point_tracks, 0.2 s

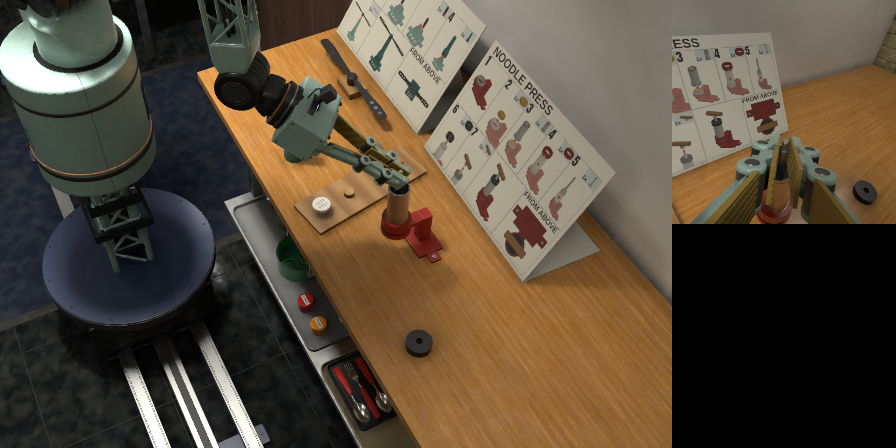R 113 -94 1620, 83 49 29, -23 76 -61, 10. Camera 2241, 0 -62 -78
0: (342.5, 140.8, 1.585)
1: (396.2, 167.6, 1.629)
2: (393.2, 179.2, 1.611)

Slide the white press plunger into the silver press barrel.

0: (342.7, 143.0, 1.590)
1: (395.7, 171.5, 1.631)
2: (393.6, 179.6, 1.618)
